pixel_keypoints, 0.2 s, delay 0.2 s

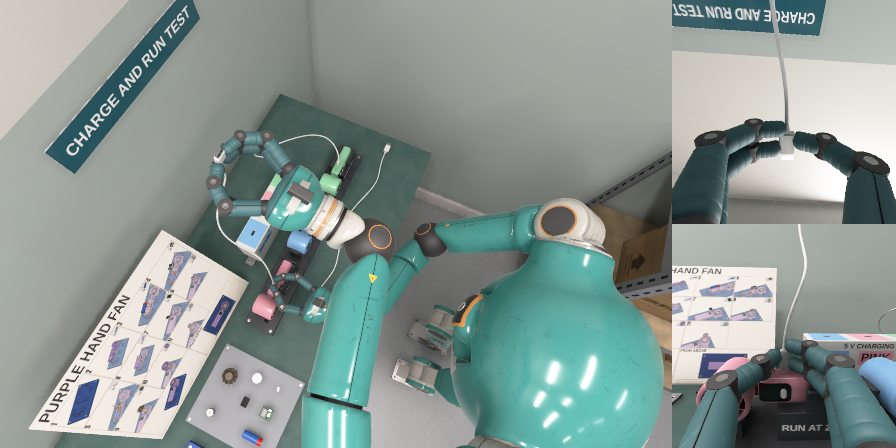R -148 151 908, -89 -44 7, 44 -86 25, 3, tips 0 -11 145, 12 8 147, -12 11 147. L -153 -90 473, -85 -50 -14, -44 84 -31, 8, tips 0 17 129, 12 -6 130, -12 -10 131. Base. Camera 1012, 1 -35 -94

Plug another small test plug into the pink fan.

R483621512439592516442584514t500528483i500477487m500475487 L460466501376404504385386499t500491495i500508496m500508495
